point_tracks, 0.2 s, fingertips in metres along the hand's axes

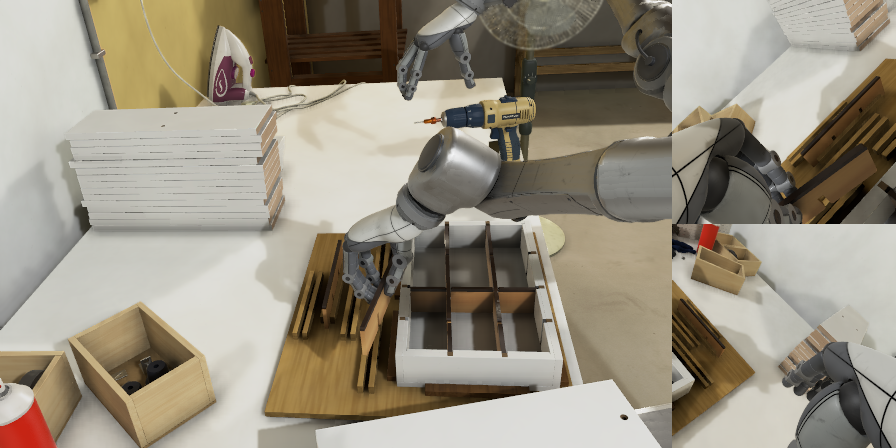R 193 -254 1203, 9 86 50, -99 15 -8, 104, tips 9 -10 133, 25 112 135, 7 113 135, -11 113 131. L 64 88 918, 9 86 50, 93 10 -34, 1, tips 17 -41 134, 25 -58 136, 7 -58 135, -12 -57 131. Base. Camera 676, -9 -86 -51
0: (438.1, 20.7, 1.143)
1: (470.9, 81.9, 1.209)
2: (406.2, 90.8, 1.198)
3 thumb: (0.009, -0.010, 0.133)
4 index: (0.025, 0.112, 0.135)
5 middle: (0.007, 0.113, 0.135)
6 ring: (-0.011, 0.113, 0.131)
10: (375.4, 211.8, 0.858)
11: (387.5, 286.3, 0.914)
12: (373.2, 284.3, 0.922)
13 thumb: (0.017, -0.041, 0.134)
14 index: (0.025, -0.058, 0.136)
15 middle: (0.007, -0.058, 0.135)
16 ring: (-0.012, -0.057, 0.131)
base: (0.000, 0.000, 0.000)

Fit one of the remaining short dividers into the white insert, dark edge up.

0: (438.2, 20.7, 1.143)
1: (471.0, 81.8, 1.208)
2: (406.3, 90.7, 1.198)
10: (399.5, 210.4, 0.853)
11: (408.9, 286.7, 0.907)
12: (397.1, 282.2, 0.919)
13 thumb: (0.018, -0.057, 0.128)
14 index: (0.023, -0.048, 0.132)
15 middle: (0.006, -0.055, 0.133)
16 ring: (-0.011, -0.055, 0.131)
